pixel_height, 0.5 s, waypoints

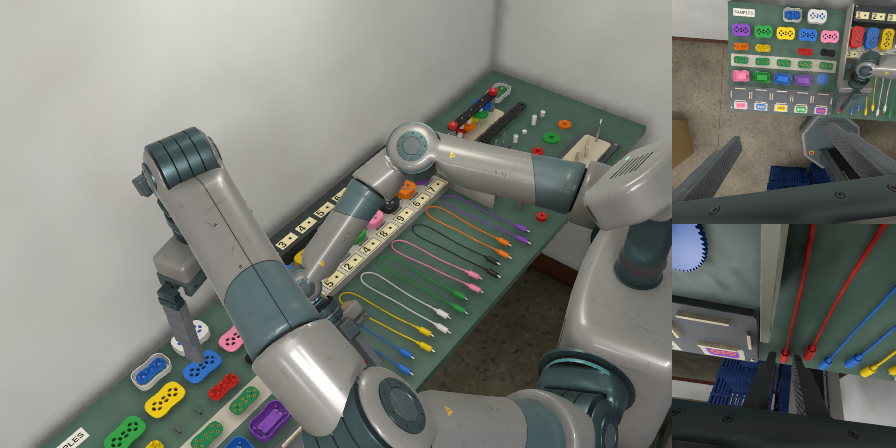R 6 1241 790, 55 71 -44, 62 0 78, 24. L -197 743 588, 0 100 0, 48 0 88, 128. Base. Camera 1264, -5 70 71, 100 7 0

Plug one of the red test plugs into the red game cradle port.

R380385015500500500500 L225313522500500500500 B500500500
